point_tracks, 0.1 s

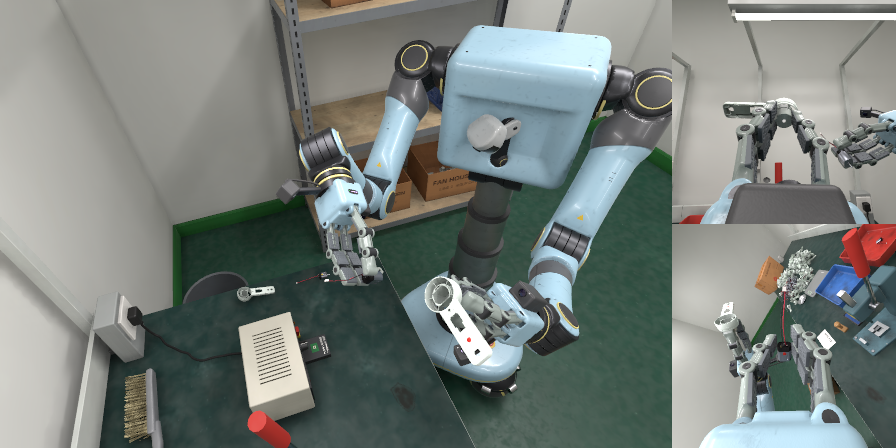R 38 72 560, 25 84 -48, -56 53 64, 19. L 137 86 461, -77 -30 -56, -29 -62 73, 19. Camera 942, -8 -71 -70
0: (339.6, 204.1, 0.617)
1: (370.1, 267.2, 0.547)
2: (353.3, 279.7, 0.572)
10: (506.5, 313.6, 0.528)
11: (443.8, 284.1, 0.475)
12: (461.0, 309.5, 0.446)

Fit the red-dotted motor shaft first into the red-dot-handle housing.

0: (342.7, 202.6, 0.576)
1: (376.0, 265.2, 0.498)
2: (361.8, 278.0, 0.515)
10: (506.6, 313.6, 0.528)
11: (445.7, 286.7, 0.472)
12: (459.0, 306.3, 0.450)
